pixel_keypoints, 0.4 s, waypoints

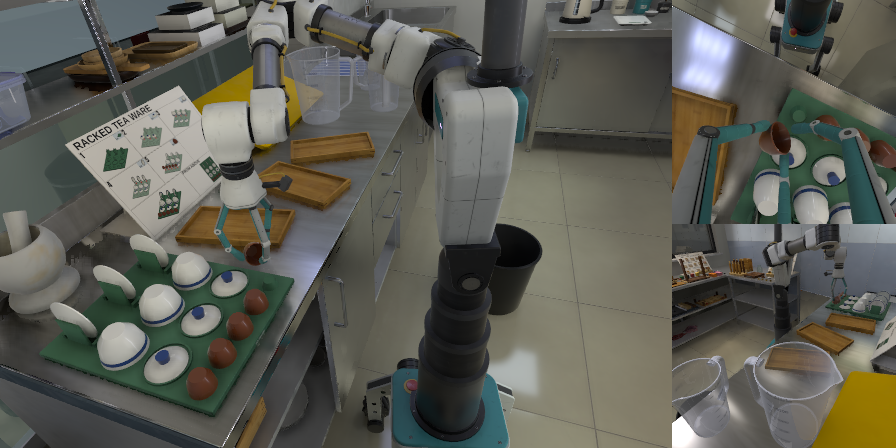R -166 64 861, 5 78 63, -42 59 -69, 41, tips 0 -30 199, 17 9 197, -27 16 199. Base. Camera 1475, -9 -80 -59

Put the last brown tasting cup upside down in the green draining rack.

R415492514430546507419568521t500508499i499500500m508489497 B500500500
